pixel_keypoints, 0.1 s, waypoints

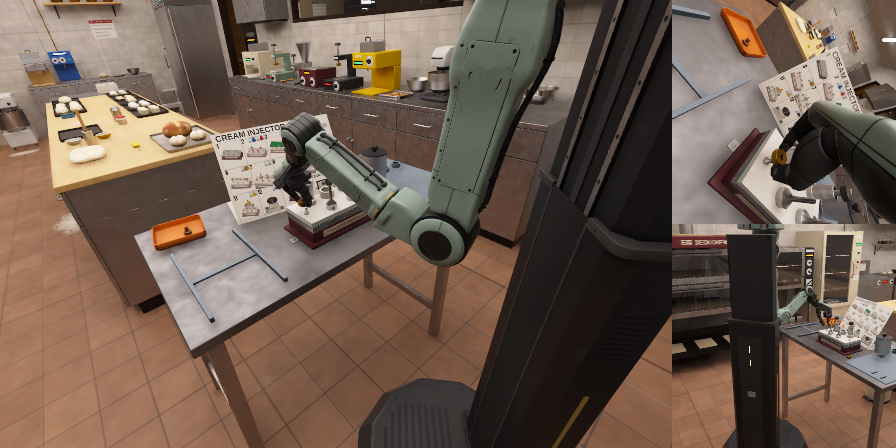R -95 -68 884, 32 63 70, -70 -34 63, 12, tips 19 34 149, 21 75 150, 8 54 76, -13 51 68. Base. Camera 535, -6 -85 -53

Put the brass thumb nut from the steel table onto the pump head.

R451416514471465517466462508t501513497i502487496m500499500r500500500 B500500500
